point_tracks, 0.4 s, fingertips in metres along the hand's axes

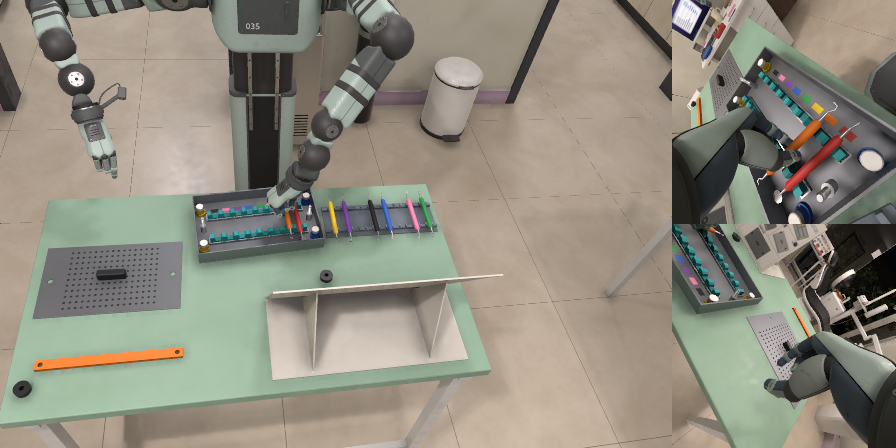R -506 -125 1220, -10 64 76, 46 71 -53, 13, tips 12 21 104, 12 58 106, 5 37 62, -8 33 55. L -122 -31 1319, 12 59 80, 96 -26 4, 2, tips 13 -28 105, 13 -48 106, 5 -38 54, -8 -35 49. Base. Camera 1048, 11 -64 -77
0: (98.6, 126.5, 1.128)
1: (109.2, 162.8, 1.229)
2: (112.8, 172.5, 1.211)
3 thumb: (0.012, 0.021, 0.104)
4 index: (0.012, 0.058, 0.106)
5 middle: (0.005, 0.037, 0.062)
6 ring: (-0.008, 0.033, 0.055)
10: (274.4, 178.3, 1.222)
11: (289.3, 209.2, 1.319)
12: (280.6, 211.5, 1.318)
13 thumb: (0.013, -0.028, 0.105)
14 index: (0.013, -0.048, 0.106)
15 middle: (0.005, -0.038, 0.054)
16 ring: (-0.008, -0.035, 0.049)
base: (0.000, 0.000, 0.000)

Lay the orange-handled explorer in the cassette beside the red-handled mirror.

0: (98.7, 126.6, 1.128)
1: (109.3, 162.9, 1.229)
2: (112.9, 172.5, 1.211)
4 index: (0.013, 0.058, 0.106)
5 middle: (0.005, 0.037, 0.063)
6 ring: (-0.008, 0.034, 0.055)
10: (274.0, 179.5, 1.226)
11: (288.5, 210.3, 1.323)
12: (280.5, 212.5, 1.322)
13 thumb: (0.014, -0.038, 0.103)
14 index: (0.014, -0.040, 0.103)
